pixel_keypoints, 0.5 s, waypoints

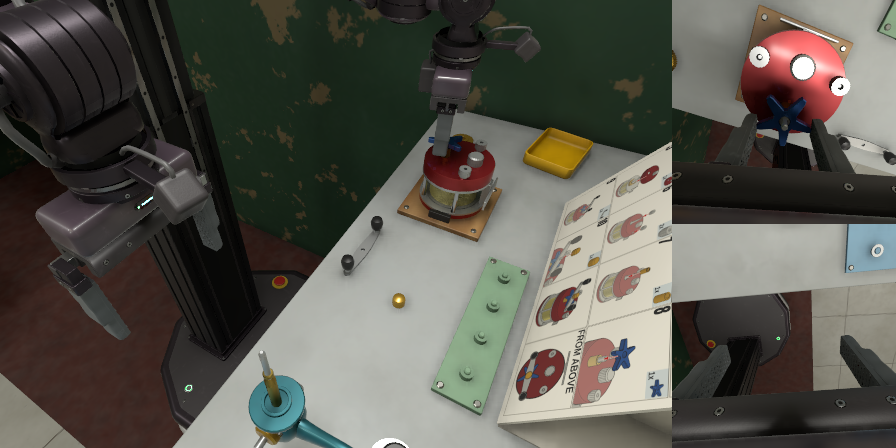R -163 51 400, 3 71 70, -51 61 -60, 110. L 167 -137 652, 3 71 70, -28 68 -68, 53. Base. Camera 489, -3 -71 -70

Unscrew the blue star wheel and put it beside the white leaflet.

R282431501378515500275655500 L621258489625382505590361477 B500500500
